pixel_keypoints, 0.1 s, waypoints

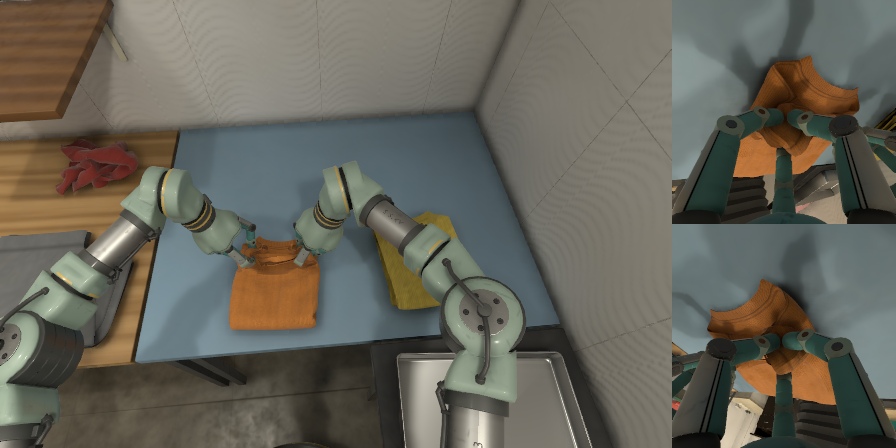R -68 64 764, -36 52 78, 52 80 -30, 8, tips 0 -14 143, 11 1 142, -11 6 143. L -190 66 763, 36 50 79, 47 -83 30, 9, tips 0 13 144, 10 -4 144, -12 -7 144. Base. Camera 729, 0 -52 -86

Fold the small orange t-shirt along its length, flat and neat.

R487498507462522513476558499t500483504i517517505m483509504 L377501507420523513403560499t500519502i517487502m484491502 B500500500
